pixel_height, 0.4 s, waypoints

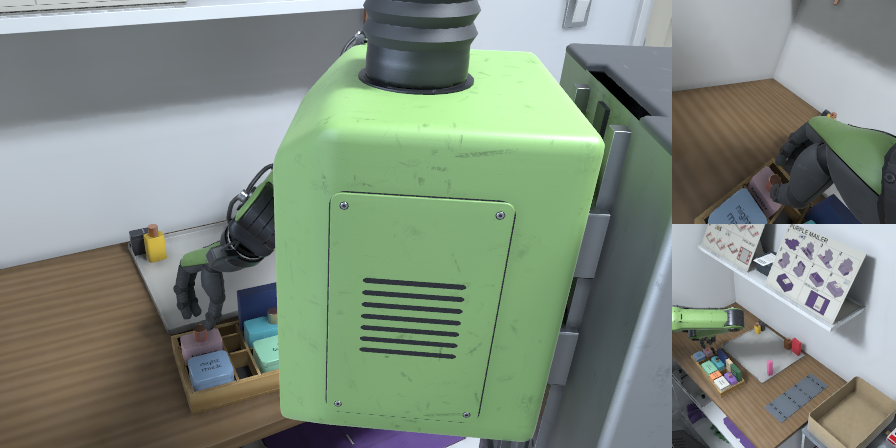R -189 558 733, -13 99 -11, -74 -2 67, 25, tips 15 27 125, 24 67 125, 7 67 126, -10 40 66. Base. Camera 662, 1 48 88, 100 -2 0

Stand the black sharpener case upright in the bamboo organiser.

R200314104500500500499t500500500i500500500m500500500r500500500 B500500516
